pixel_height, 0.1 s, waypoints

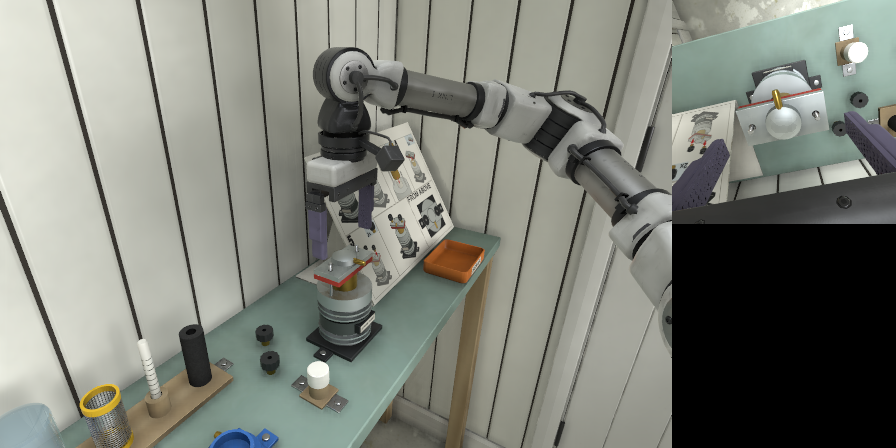R 8 256 539, 0 100 1, -57 0 -82, 110. Camera 445, -1 41 91, 100 2 0

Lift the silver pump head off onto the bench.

R344249162500498500500
